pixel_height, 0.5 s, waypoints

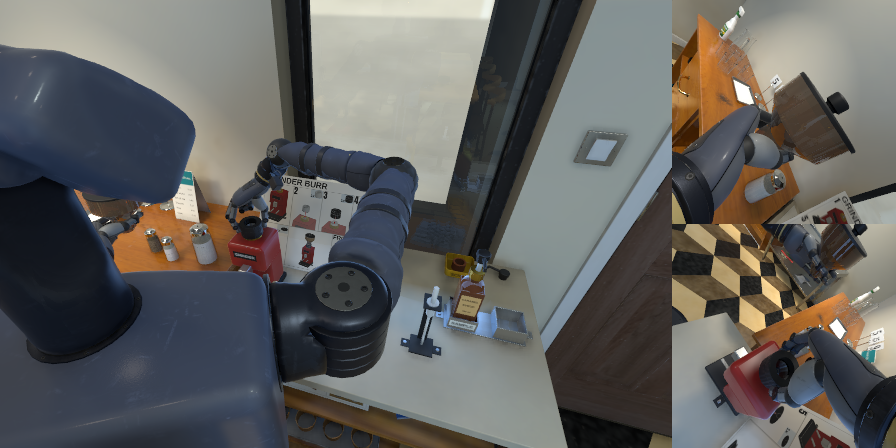R -232 529 709, 1 100 0, -99 1 -17, 52, tips 14 14 124, 25 80 125, 7 81 125, -10 40 60, -21 41 55. L -496 459 655, 47 4 88, 88 -4 -47, 18, tips 18 -38 124, 24 -80 129, 3 -63 127, -13 -113 120, -31 -111 98. Base. Camera 763, 0 59 80, 100 0 0

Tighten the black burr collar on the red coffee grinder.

R250224234500537501485t504527495i497486498m499488497r500501497l500501497 L134214304500500500485t503481494i499511499m500504499r500500500l500499499 B500500500
